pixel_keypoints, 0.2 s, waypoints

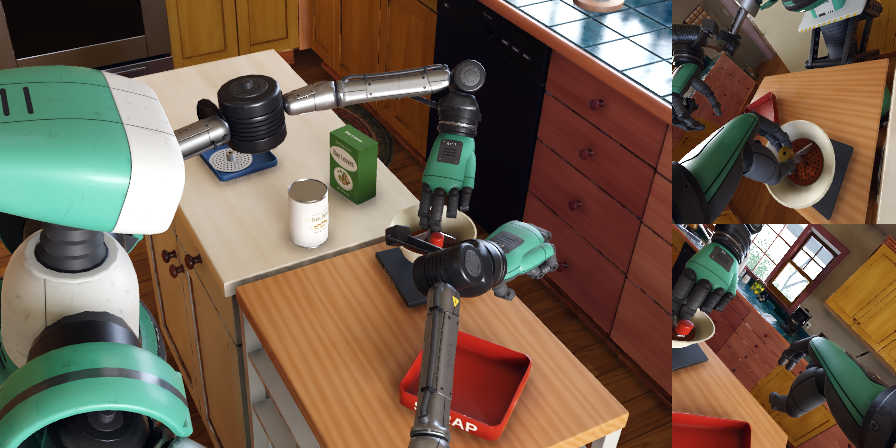R 250 69 1147, 37 52 77, 60 -77 23, 44, tips 15 17 124, 24 76 125, 6 76 125, -10 40 66, -21 39 60. L 154 -9 1342, -1 78 62, 28 -60 75, 14, tips 15 -32 124, 23 -61 125, 5 -62 124, -10 -40 63, -21 -39 57. Base. Camera 922, 0 -79 -61

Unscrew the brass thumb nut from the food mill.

R662506500668604499695545500t500500500i500500500m500500500r500500500l500500500 L601397501594485497597497504t503477491i498512496m500510496r500500498l501500497 B500500500
